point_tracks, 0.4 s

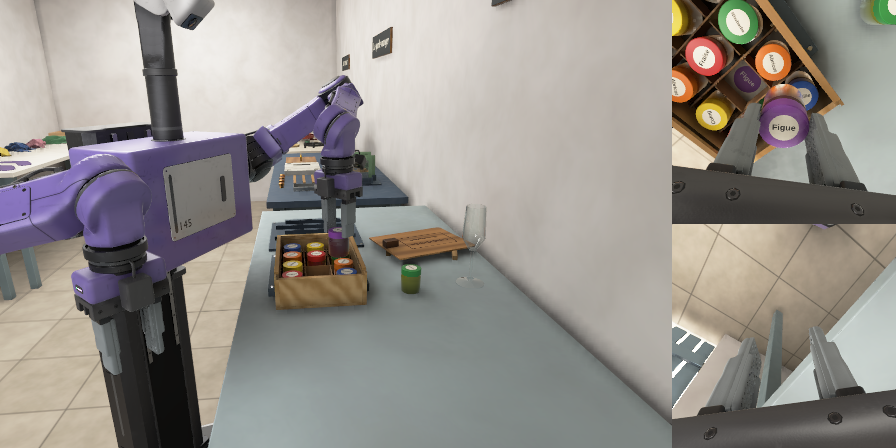R -262 165 570, 1 95 30, 63 -24 74, 46. L 6 10 933, 2 96 29, 71 19 -68, 43. Base. Camera 434, -1 -95 -30
0: (118.6, 265.0, 0.534)
1: (107.3, 362.5, 0.546)
2: (156.8, 339.4, 0.594)
10: (336.7, 171.6, 0.898)
11: (348.6, 230.6, 0.912)
12: (327.5, 224.7, 0.954)
base: (0.000, 0.000, 0.000)

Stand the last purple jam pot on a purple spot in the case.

0: (118.5, 264.9, 0.534)
1: (107.3, 362.4, 0.546)
2: (156.7, 339.4, 0.594)
10: (314.8, 171.5, 0.928)
11: (326.8, 228.2, 0.946)
12: (306.1, 223.2, 0.982)
